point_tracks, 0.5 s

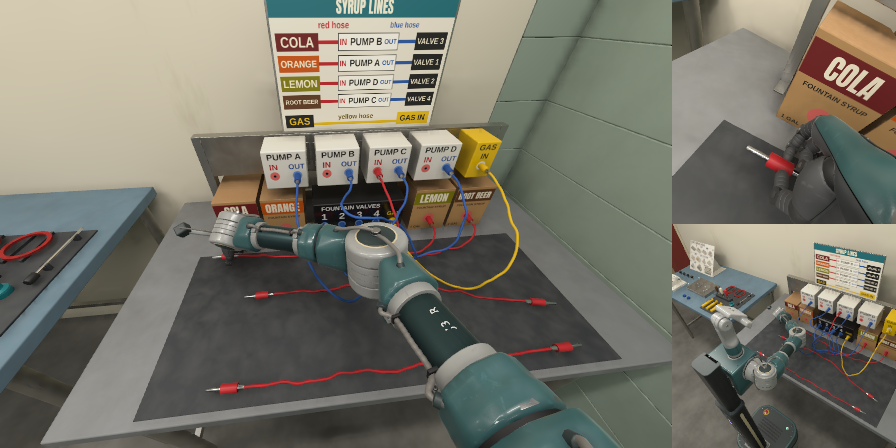R -304 100 713, -25 78 58, -14 -62 77, 3, tips 18 34 106, 18 60 108, 6 43 67, -10 40 60, -21 40 54. Base. Head -6 41. Camera 568, 0 -75 -66
0: (231.3, 225.8, 0.644)
1: (230.1, 260.3, 0.704)
2: (231.6, 254.6, 0.722)
3: (0.018, 0.034, 0.106)
4: (0.018, 0.060, 0.108)
5: (0.006, 0.043, 0.067)
6: (-0.010, 0.040, 0.060)
7: (-0.021, 0.040, 0.054)
base: (0.000, 0.000, 0.000)
head: (-0.104, 0.716)

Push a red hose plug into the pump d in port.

0: (225.3, 237.6, 0.541)
1: (224.6, 276.5, 0.602)
2: (226.3, 270.2, 0.618)
3: (0.020, 0.055, 0.093)
4: (0.023, 0.037, 0.092)
5: (0.006, 0.044, 0.064)
6: (-0.010, 0.041, 0.057)
7: (-0.021, 0.041, 0.052)
head: (-0.104, 0.717)
